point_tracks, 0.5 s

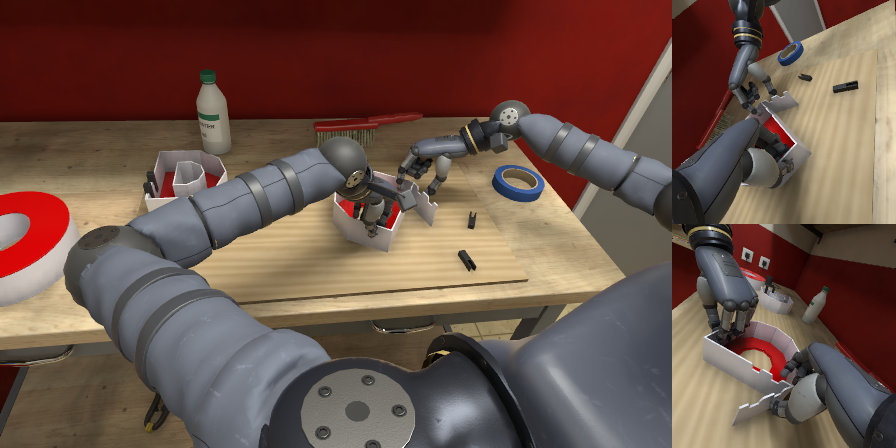R 157 -71 879, -35 81 48, -91 -41 3, 21, tips 14 20 124, 15 70 126, 6 43 74, -10 40 66, -21 39 60. L 69 11 789, -6 73 68, -60 51 -61, 0, tips 16 -41 123, 21 -53 125, 4 -50 125, -12 -46 121, -27 -49 109. Base. Camera 587, 6 -74 -67
0: (438.6, 135.4, 0.822)
1: (420.8, 192.3, 0.878)
2: (402.3, 184.1, 0.880)
3: (0.014, 0.020, 0.124)
4: (0.015, 0.070, 0.126)
5: (0.006, 0.043, 0.074)
6: (-0.010, 0.040, 0.066)
7: (-0.021, 0.039, 0.060)
10: (381.6, 176.1, 0.707)
11: (369.7, 231.6, 0.782)
12: (375.6, 225.9, 0.795)
13: (0.016, -0.041, 0.123)
14: (0.021, -0.053, 0.125)
15: (0.004, -0.050, 0.125)
16: (-0.012, -0.046, 0.121)
17: (-0.027, -0.049, 0.109)
base: (0.000, 0.000, 0.000)

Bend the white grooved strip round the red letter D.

0: (425.0, 134.8, 0.827)
1: (418.4, 194.0, 0.876)
2: (400.1, 188.8, 0.884)
3: (0.015, 0.018, 0.124)
4: (0.015, 0.060, 0.126)
5: (0.006, 0.044, 0.074)
10: (382.1, 177.2, 0.709)
11: (370.2, 232.7, 0.783)
12: (376.1, 227.1, 0.796)
13: (0.018, -0.084, 0.094)
14: (0.019, -0.024, 0.108)
15: (0.006, -0.036, 0.116)
16: (-0.011, -0.041, 0.118)
